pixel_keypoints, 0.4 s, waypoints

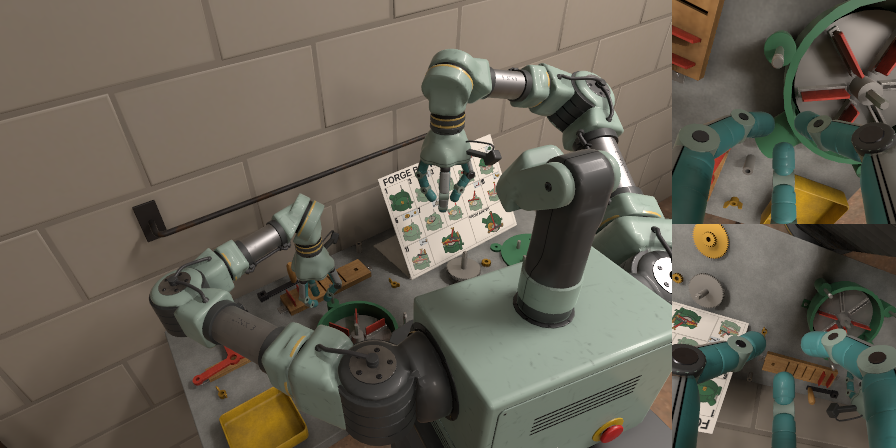R 212 -50 858, 10 80 59, -94 26 -20, 31, tips 0 -24 147, 20 12 147, -20 12 147. L -40 171 1022, 11 78 61, 99 -4 -12, 19, tips 0 18 147, 15 -9 146, -15 -9 147. Base. Camera 876, -10 -80 -59

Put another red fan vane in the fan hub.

R608378500618455501593467499t500500500i501500500m499500500 L463528557477575565460587546t500500500i500500500m500500500 B500500500
